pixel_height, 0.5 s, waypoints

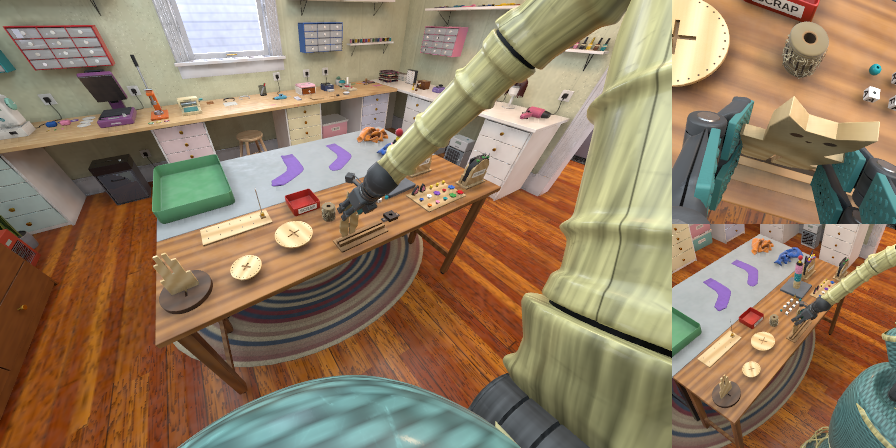R 51 499 626, -30 83 47, 85 1 53, 55. Base. Camera 667, 0 67 74, 100 0 0

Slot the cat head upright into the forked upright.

R296204239501445500487 B500500500
